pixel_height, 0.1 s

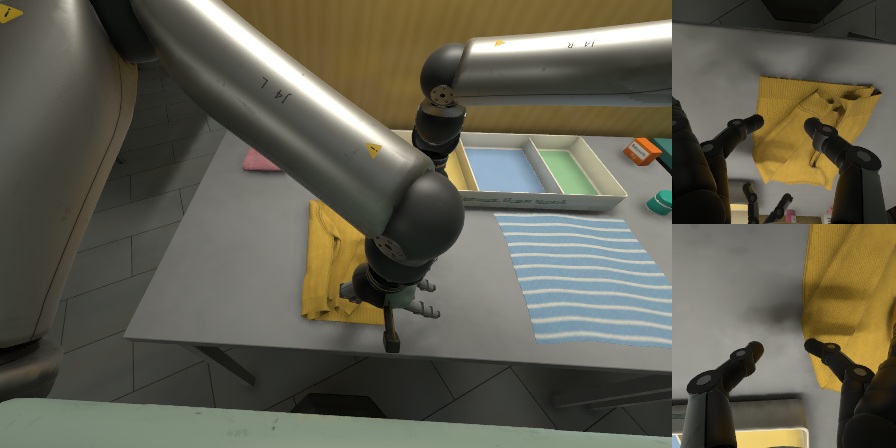R 164 480 367, -1 98 -18, -100 0 6, 42, tips 0 -31 145, 23 102 129, 0 29 147, -23 102 129. L 70 481 204, 0 99 17, -100 -1 5, 42, tips 0 31 145, 23 -101 130, 0 -29 147, -23 -99 132. Base. Head 3 52. Camera 559, 0 79 61, 100 0 0

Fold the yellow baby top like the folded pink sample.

R401226073500500500499t500500500i500500500m500500500r500500500 L387299073504500500499t500500500i500498498m500500500r500497497 B500500500
